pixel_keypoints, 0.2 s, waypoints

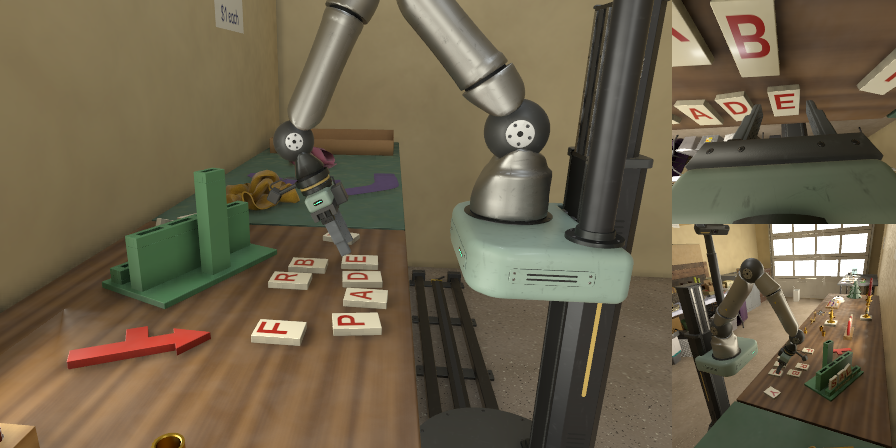R 18 37 987, 44 87 23, 8 -29 95, 63. Base. Camera 374, 0 -96 -30

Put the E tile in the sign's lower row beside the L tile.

R481461506 B500500500
